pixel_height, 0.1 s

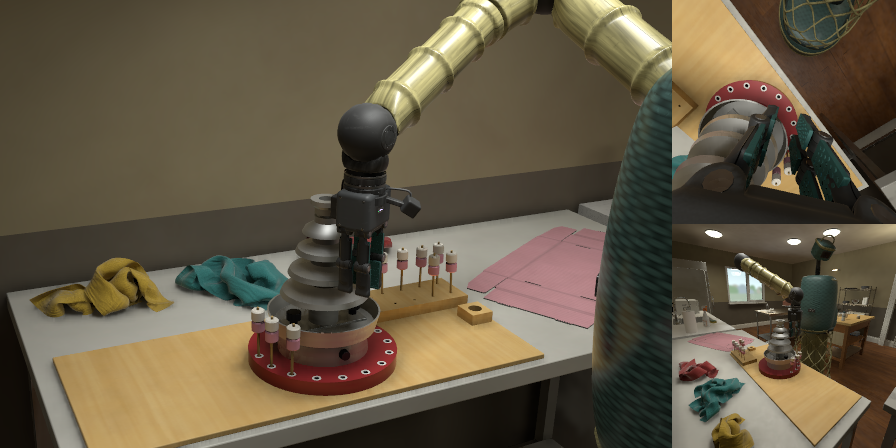R 53 512 1223, -1 100 0, -48 0 -88, 27. Base. Camera 715, 1 33 94, 100 -3 0

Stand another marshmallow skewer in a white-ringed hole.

R389276196500485499500 B500500500
